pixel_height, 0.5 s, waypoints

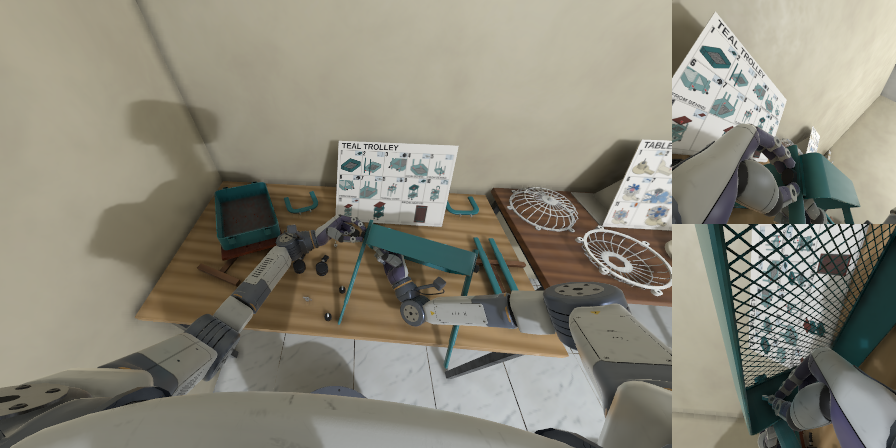R 115 544 402, -78 -45 44, 36 26 90, 0, tips 15 39 124, 17 52 126, 6 45 63, -10 42 56, -22 42 51. L 74 531 421, 93 -1 -37, -36 24 -90, 18, tips 16 -28 124, 24 -60 125, 7 -62 126, -10 -43 56, -22 -42 51. Base. Head 5 49. Camera 679, 0 76 65, 100 0 0

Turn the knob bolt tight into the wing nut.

R373240135499500501500t502505498i501494498m500499502r500500500l501499501 L360232148414500534508t500501500i500492500m500493500r500502506l500502505 B500500500 E500500
